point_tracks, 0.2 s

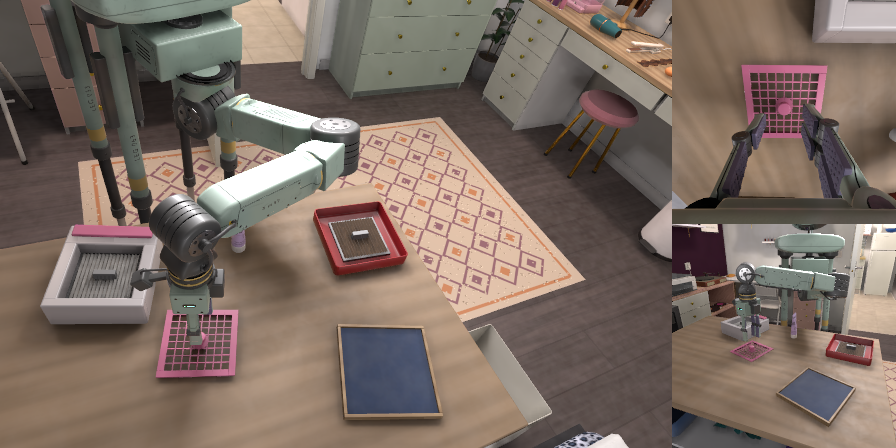R -238 168 765, -16 66 73, -10 -75 66, 46. Base. Camera 790, 16 -66 -73
0: (191.5, 281.0, 0.678)
1: (194.4, 338.3, 0.744)
2: (198.4, 303.9, 0.787)
base: (0.000, 0.000, 0.000)

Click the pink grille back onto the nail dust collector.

0: (191.5, 282.0, 0.680)
1: (194.4, 339.1, 0.746)
2: (198.4, 304.7, 0.789)
